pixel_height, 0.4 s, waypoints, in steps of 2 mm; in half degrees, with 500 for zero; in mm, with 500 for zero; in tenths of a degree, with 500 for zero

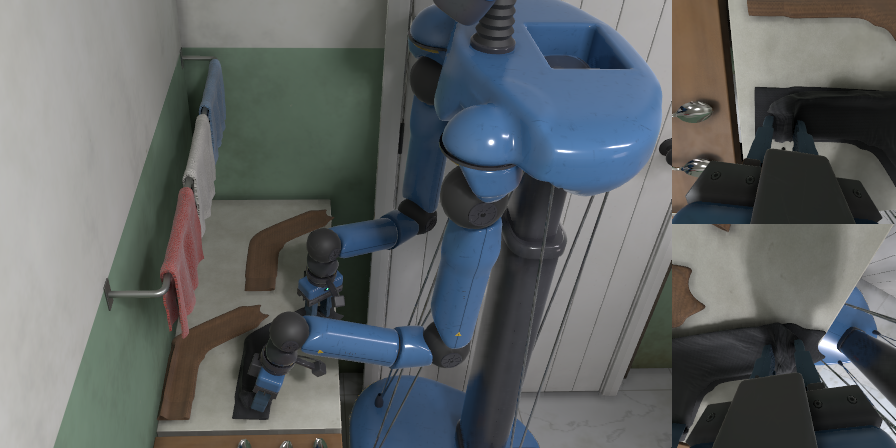R -20 1214 1207, -5 100 6, 80 0 60, 30. L -134 1211 955, -29 96 5, 18 0 98, 31. Base. Camera 2014, 1 62 79, 100 -2 0

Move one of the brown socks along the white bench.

R320311400500500500516 L259400401500500500515 B500500500
